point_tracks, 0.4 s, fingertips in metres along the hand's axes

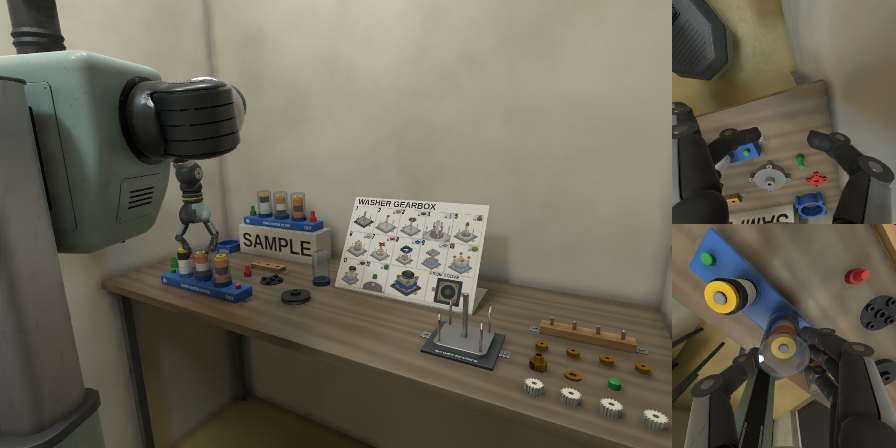R -423 76 1214, 6 97 24, 96 -12 26, 48, tips 0 -33 144, 23 26 146, 0 32 147, -23 21 145. L -736 45 1265, 3 97 22, -61 -16 78, 48, tips 0 34 129, 23 -101 131, 0 -32 131, -23 -100 131. Base. Camera 1291, -3 -97 -22
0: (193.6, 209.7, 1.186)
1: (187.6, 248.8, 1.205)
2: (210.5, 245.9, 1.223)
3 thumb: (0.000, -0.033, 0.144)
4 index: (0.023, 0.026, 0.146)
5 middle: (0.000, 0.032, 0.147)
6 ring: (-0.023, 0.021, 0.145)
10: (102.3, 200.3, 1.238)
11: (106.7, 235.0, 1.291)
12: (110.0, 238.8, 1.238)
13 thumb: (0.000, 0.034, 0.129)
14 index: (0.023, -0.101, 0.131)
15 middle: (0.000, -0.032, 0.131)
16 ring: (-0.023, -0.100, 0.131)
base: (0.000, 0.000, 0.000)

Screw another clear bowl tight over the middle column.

0: (192.8, 210.4, 1.187)
1: (192.2, 247.6, 1.225)
2: (204.5, 248.8, 1.202)
3 thumb: (0.000, -0.008, 0.136)
4 index: (0.023, 0.012, 0.142)
5 middle: (0.000, 0.008, 0.140)
6 ring: (-0.023, 0.014, 0.143)
10: (102.4, 200.5, 1.239)
11: (106.7, 235.1, 1.292)
12: (110.0, 239.0, 1.239)
14 index: (0.023, -0.103, 0.129)
16 ring: (-0.023, -0.103, 0.129)
